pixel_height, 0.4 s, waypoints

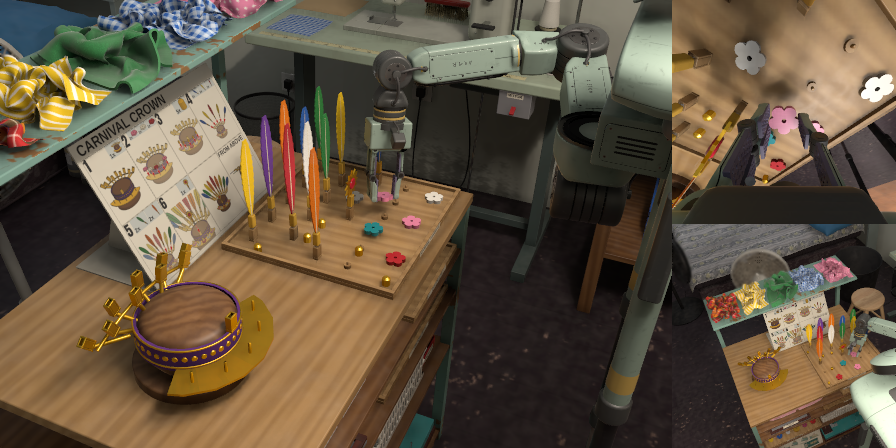R 104 810 1339, -3 98 -19, 98 7 19, 35. Base. Camera 874, 0 56 83, 100 -1 0

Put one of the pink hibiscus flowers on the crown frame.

R369194125506543496465 B500500500
